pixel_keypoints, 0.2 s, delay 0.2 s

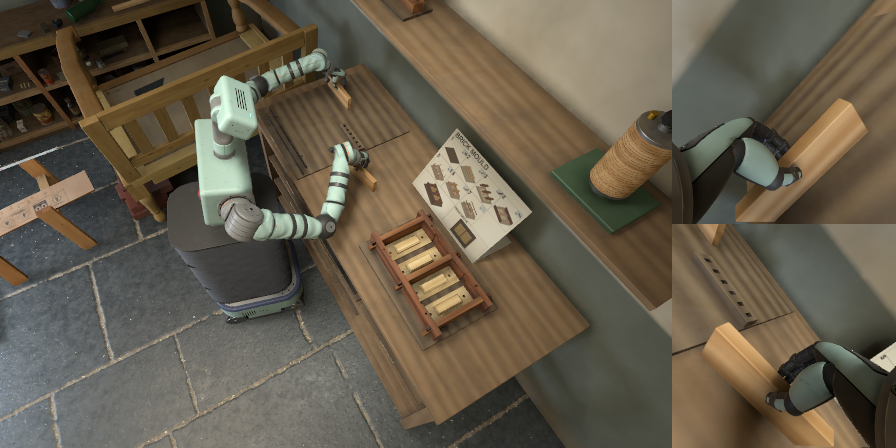R 100 -237 1663, 1 49 87, 79 -54 30, 16, tips 13 24 104, 18 52 105, 4 53 106. L 16 -656 1890, 1 50 87, -88 41 -23, 16, tips 13 -26 105, 18 -54 105, 3 -54 106. Base. Camera 1388, 0 -50 -87

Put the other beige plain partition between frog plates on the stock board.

R524383493521414495525409492t501511498i500494498m500496498 L502255487500289489505286487t501490497i500506498m500504499 B500500500
